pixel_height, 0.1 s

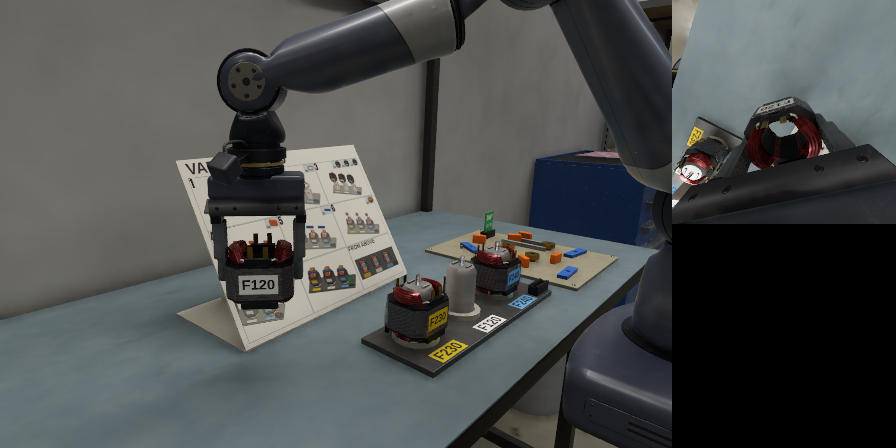R -94 194 537, 0 100 -1, -100 0 -6, 82. Base. Camera 331, 0 25 97, 100 0 0

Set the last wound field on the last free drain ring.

R298254147500488500488 B500500500
